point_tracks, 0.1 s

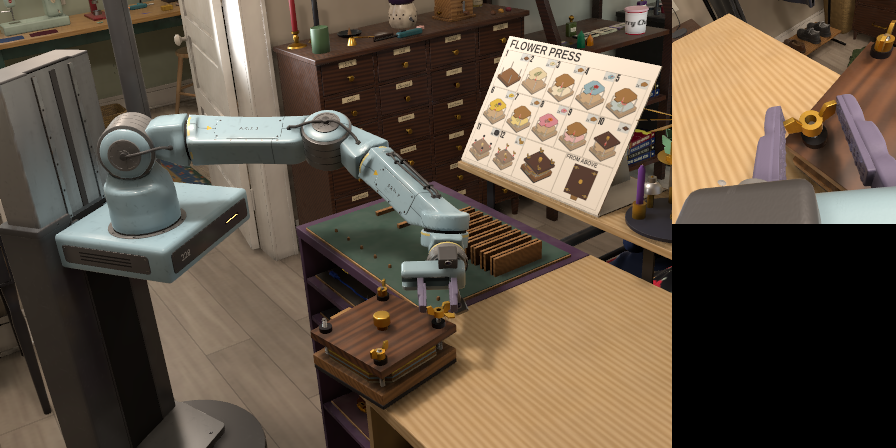R 184 128 1282, -7 62 -79, -99 4 11, 37. Base. Camera 788, -10 -90 -42
0: (445.7, 254.4, 1.377)
1: (466.9, 302.0, 1.279)
2: (431.1, 303.0, 1.286)
base: (0.000, 0.000, 0.000)

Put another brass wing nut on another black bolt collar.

0: (445.8, 257.0, 1.379)
1: (464.0, 304.8, 1.282)
2: (434.2, 305.5, 1.287)
